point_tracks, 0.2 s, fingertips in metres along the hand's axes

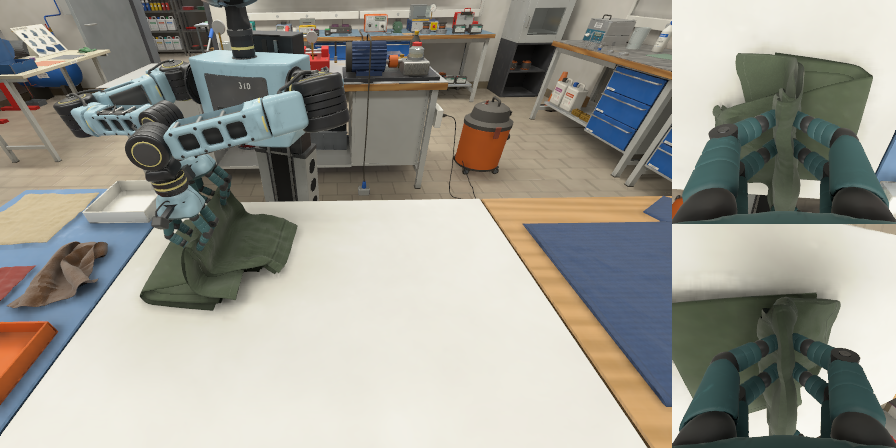R -304 -67 791, 36 73 58, 93 -28 -22, 3, tips 18 -9 128, 19 11 129, -19 12 130, -19 -9 128. L -302 37 660, 7 78 62, -100 6 4, 3, tips 18 10 128, 19 -9 128, -19 -10 129, -19 10 129. Base. Camera 571, -1 -78 -62
0: (190.3, 158.4, 0.721)
1: (215.6, 198.9, 0.793)
2: (223.1, 196.2, 0.788)
3 thumb: (0.018, -0.009, 0.128)
4 index: (0.019, 0.011, 0.129)
5 middle: (-0.019, 0.012, 0.130)
6 ring: (-0.019, -0.009, 0.128)
10: (175.3, 193.9, 0.585)
11: (192.0, 240.1, 0.660)
12: (202.3, 239.5, 0.659)
13 thumb: (0.018, 0.010, 0.128)
14 index: (0.019, -0.009, 0.128)
15 middle: (-0.019, -0.010, 0.129)
16 ring: (-0.019, 0.010, 0.129)
base: (0.000, 0.000, 0.000)

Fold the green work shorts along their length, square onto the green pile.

0: (187.1, 161.2, 0.726)
1: (213.5, 200.8, 0.798)
2: (219.9, 198.4, 0.793)
3 thumb: (0.018, 0.016, 0.112)
4 index: (0.019, -0.028, 0.098)
5 middle: (-0.019, -0.028, 0.097)
6 ring: (-0.019, 0.028, 0.098)
10: (171.6, 196.9, 0.590)
11: (189.6, 242.4, 0.665)
12: (198.5, 241.9, 0.664)
13 thumb: (0.019, -0.016, 0.112)
14 index: (0.019, 0.027, 0.098)
15 middle: (-0.019, 0.028, 0.099)
16 ring: (-0.019, -0.027, 0.099)
